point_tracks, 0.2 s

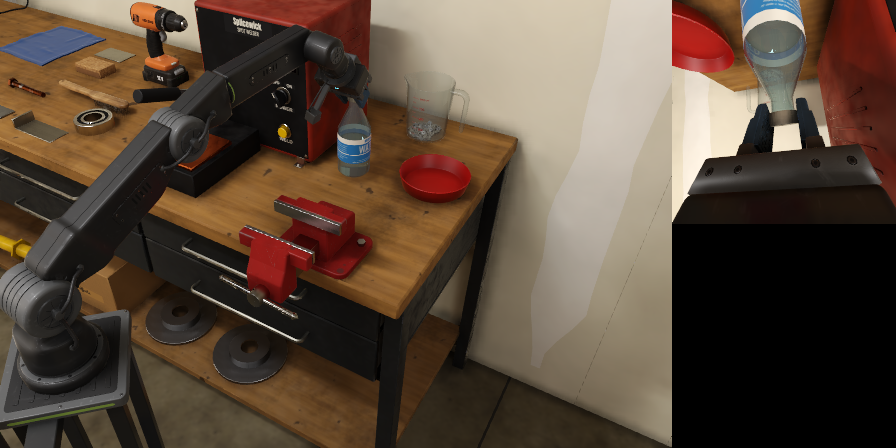R 40 -273 1249, 33 26 91, -86 -32 40, 31. Camera 767, 0 -78 -62
0: (335.1, 66.4, 1.140)
1: (364.1, 97.5, 1.238)
2: (343.5, 91.9, 1.259)

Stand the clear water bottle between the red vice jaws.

0: (329.3, 54.6, 1.092)
1: (357.2, 86.9, 1.194)
2: (341.4, 82.8, 1.209)
